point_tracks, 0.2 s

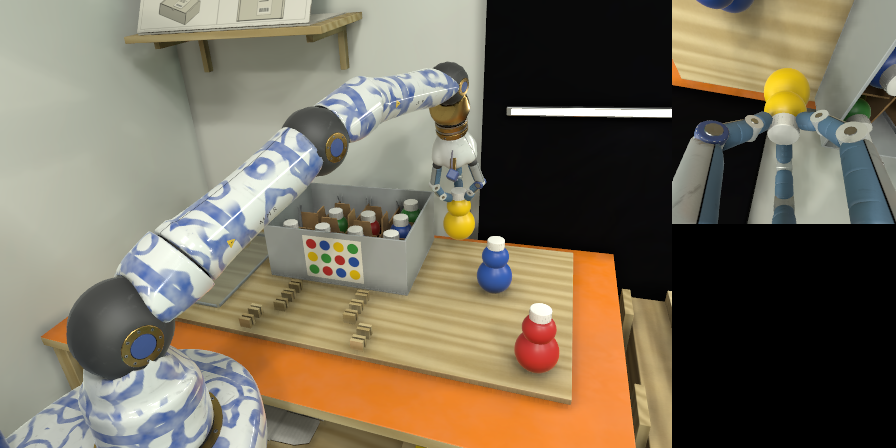R 256 -68 1061, 24 72 66, -74 -31 60, 26, tips 0 -22 147, 19 11 147, -17 10 146. Base. Camera 617, -9 -89 -45
0: (452.5, 143.5, 0.983)
1: (467.3, 193.5, 1.047)
2: (447.7, 187.5, 1.075)
3: (0.000, -0.022, 0.147)
4: (0.019, 0.011, 0.147)
5: (-0.017, 0.010, 0.146)
base: (0.000, 0.000, 0.000)

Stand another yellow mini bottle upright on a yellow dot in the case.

0: (440.2, 113.9, 0.962)
1: (453.7, 165.0, 1.033)
2: (440.4, 161.4, 1.052)
3: (0.000, -0.012, 0.142)
4: (0.007, 0.003, 0.141)
5: (-0.007, 0.003, 0.141)
